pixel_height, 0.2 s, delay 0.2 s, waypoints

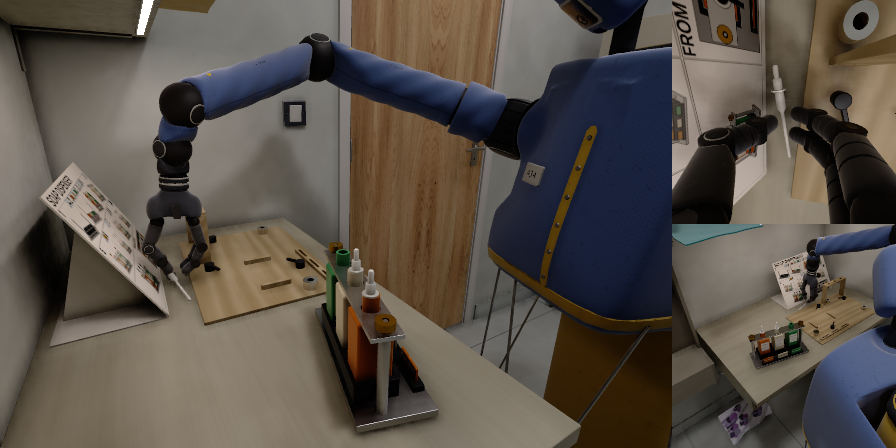R -368 349 758, -8 99 -6, 88 10 47, 15, tips 0 -19 177, 15 18 178, -15 18 178. Base. Camera 401, 0 31 95, 100 0 0

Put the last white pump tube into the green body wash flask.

R173268038499493503502t500500500i500501500m500500500 B500500500
